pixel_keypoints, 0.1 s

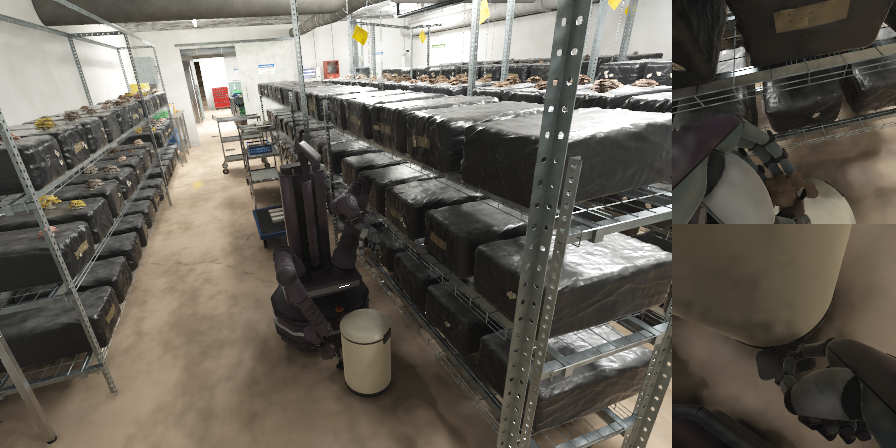R -9 690 2060, 24 24 94, 42 85 -32, 0, tips 35 89 106, 29 117 140, 5 32 68, -8 30 61, -21 31 56. L 152 131 1727, -1 100 -8, -87 -4 -49, 42, tips 15 -12 140, 21 -67 140, 4 -69 141, -13 -63 136, -27 -65 121. Camera 1547, -8 -92 -39

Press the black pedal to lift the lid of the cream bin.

R492690502497685502498690502t500501500i500500500m500500500r500500500l500500501 L531502500527540502536541498t500491499i500505499m500504499r500501500l500499500
